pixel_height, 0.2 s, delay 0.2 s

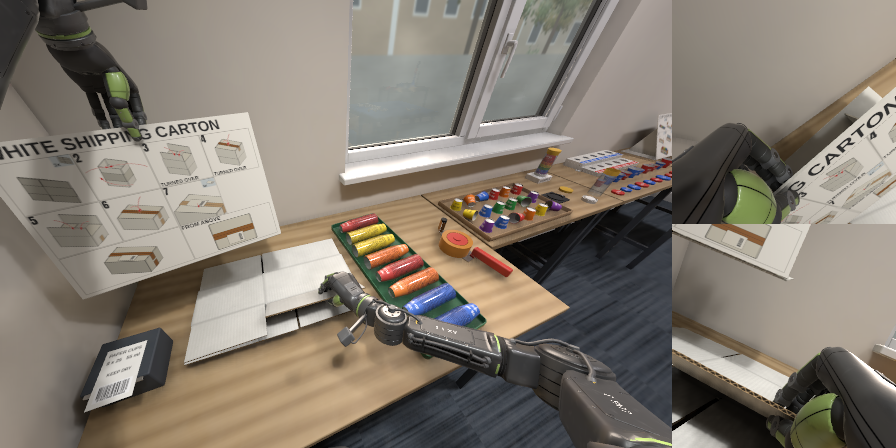R -35 553 388, -54 76 37, -35 -60 72, 0, tips 17 37 122, 21 50 125, 3 51 125, -12 51 121, -27 49 109. L -374 127 438, 11 96 -26, 37 -29 -89, 0, tips 15 -38 123, 21 -50 125, 4 -50 125, -13 -48 122, -27 -48 109. Base. Head -5 38. Camera 618, 0 61 79, 100 0 0

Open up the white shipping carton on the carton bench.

R333316066499498500500t503531483i498481490m502488493r500499500l500498500 L137133493t502468483i498526484m501503498r501505497l499499501 B500500500 E500500
